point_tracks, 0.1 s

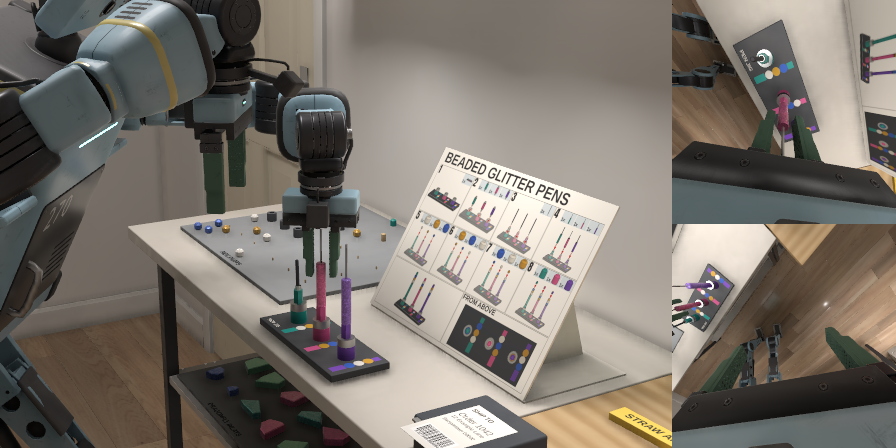R -132 -42 1219, 0 95 30, -11 30 -95, 110. L -22 67 1547, 0 96 29, 99 4 -13, 25. Base. Camera 1454, 0 -96 -30
0: (222.4, 89.8, 1.183)
1: (237.1, 175.0, 1.281)
2: (214.0, 203.5, 1.158)
10: (320.2, 191.4, 1.512)
11: (335.3, 267.6, 1.545)
12: (306.2, 266.4, 1.550)
base: (0.000, 0.000, 0.000)

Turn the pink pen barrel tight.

0: (222.5, 89.9, 1.183)
1: (237.2, 175.1, 1.281)
2: (214.0, 203.6, 1.158)
10: (320.2, 191.5, 1.512)
11: (330.9, 267.5, 1.545)
12: (310.5, 266.7, 1.549)
